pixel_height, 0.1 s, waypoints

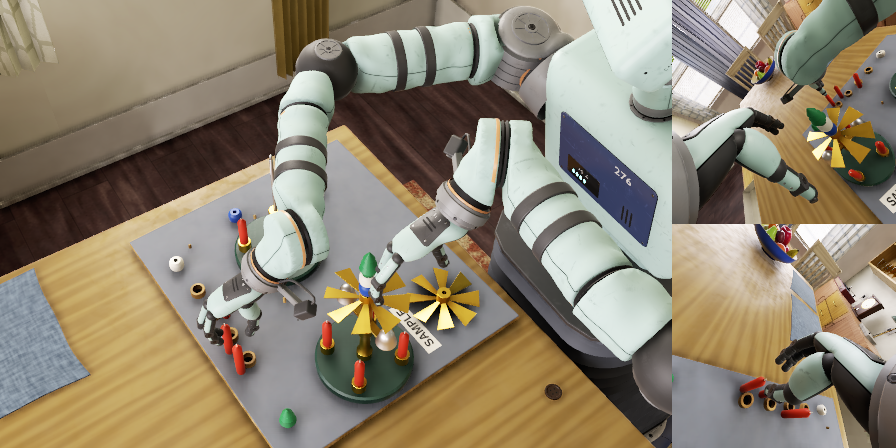R -145 930 587, 0 100 0, -99 0 -17, 29, tips 12 19 105, 21 61 105, 6 60 105. L 91 776 571, 0 100 0, 87 0 49, 81, tips 13 10 103, 18 -89 104, 3 -90 105. Camera 1049, 0 76 65, 100 0 0

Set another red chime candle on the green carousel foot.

R235338103500501500500t500500500i500499500m500500500 L409275273
